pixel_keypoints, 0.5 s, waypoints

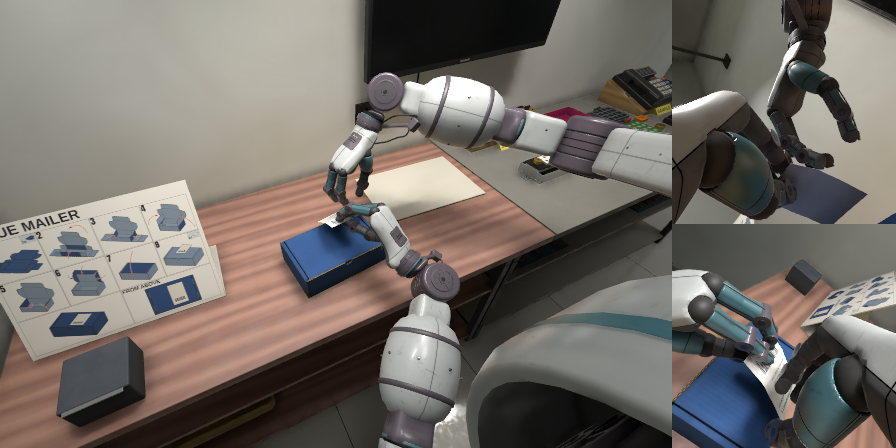R 40 -75 839, 4 72 69, -81 43 -40, 30, tips 22 33 153, 30 83 154, 6 83 154. L 27 -13 792, -78 -15 61, 20 86 47, 0, tips 22 -49 153, 30 -65 155, 6 -65 154. Base. Camera 697, -4 -72 -69

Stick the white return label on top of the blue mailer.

R507402504516456503501468504t500500500i500500500m500500500 L552507510511503510509492511t500493498i500506498m500504498 B500500500
